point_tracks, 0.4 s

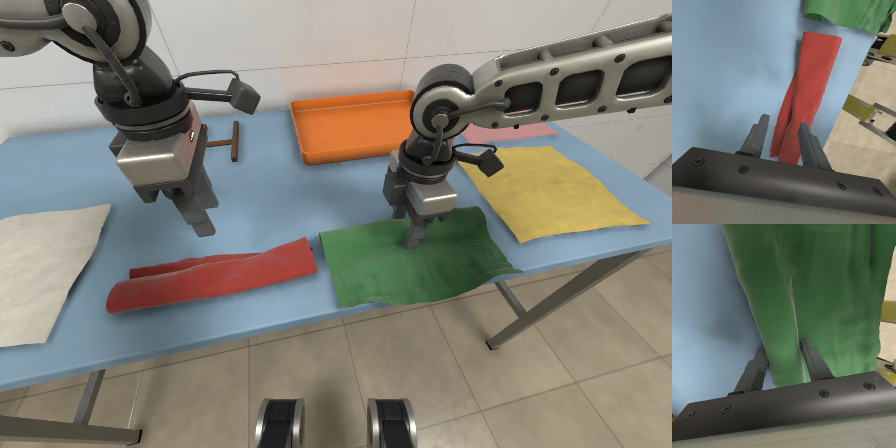R 115 9 433, 0 66 75, 22 73 -65, 46. L -169 -14 337, 0 67 75, 22 73 -65, 41. Base. Head 0 49. Camera 344, 0 -66 -75
0: (421.1, 169.5, 0.343)
1: (396.1, 214.2, 0.454)
2: (411.6, 243.7, 0.411)
10: (158.3, 124.6, 0.247)
11: (202.4, 229.4, 0.317)
12: (207.6, 196.6, 0.357)
base: (0.000, 0.000, 0.000)
head: (0.000, 0.849)

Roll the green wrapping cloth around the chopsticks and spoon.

0: (421.1, 169.1, 0.343)
1: (396.7, 215.0, 0.453)
2: (410.7, 241.7, 0.414)
10: (158.4, 124.6, 0.248)
11: (202.5, 229.3, 0.317)
12: (207.6, 196.6, 0.357)
head: (-0.001, 0.850)
